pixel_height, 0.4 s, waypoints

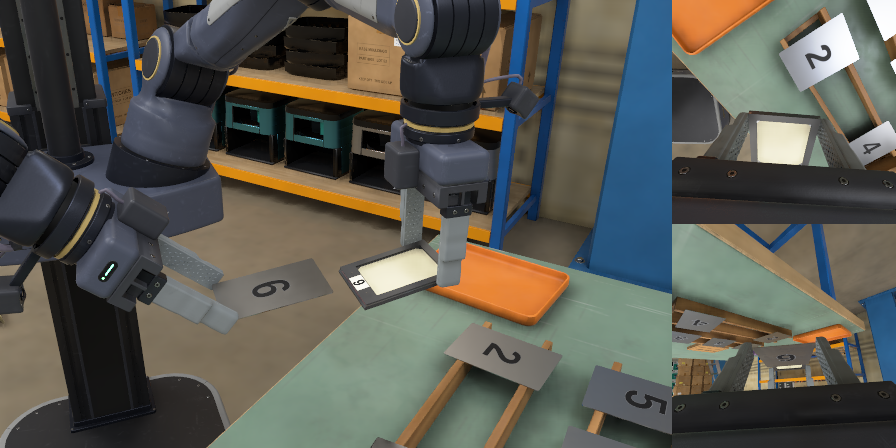R -108 315 511, 73 64 24, -31 1 95, 67. L 92 307 578, 0 100 0, 31 0 -95, 73. Camera 437, 0 43 90, 100 0 0

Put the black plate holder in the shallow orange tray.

R217325089501500497490 L428252130500500500490
